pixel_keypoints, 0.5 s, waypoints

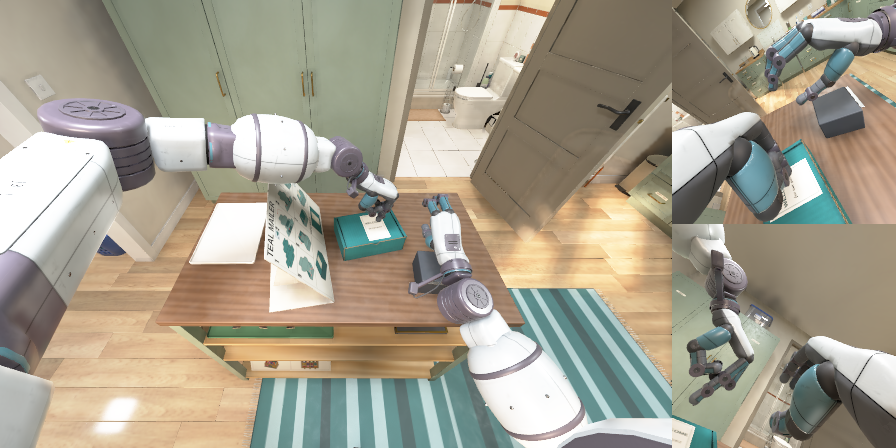R 260 -21 685, 3 -35 94, 2 -94 -35, 50, tips 21 23 153, 30 93 154, 6 93 154. L 134 -24 774, 0 68 74, -97 17 -15, 0, tips 30 -55 100, 26 -61 154, 8 -54 93. Base. Head 0 47. Camera 1546, 0 -68 -73

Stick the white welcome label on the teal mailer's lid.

R607512500588502498592472503t500501500i500500500m500499500 L533385421525440430531439430t500500500i500501500m500500500 B500500500
